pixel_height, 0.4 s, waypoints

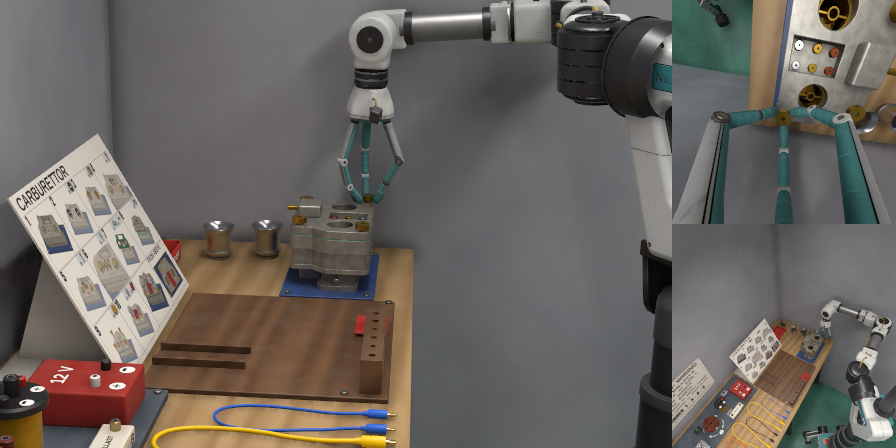R 68 522 1977, 0 100 5, -91 -2 42, 21, tips 0 -18 200, 14 9 200, -14 8 200. Base. Camera 644, 1 28 96, 100 -2 0

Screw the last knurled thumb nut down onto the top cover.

R366195121500562503483t500510496i488491495m511494495 B500500500
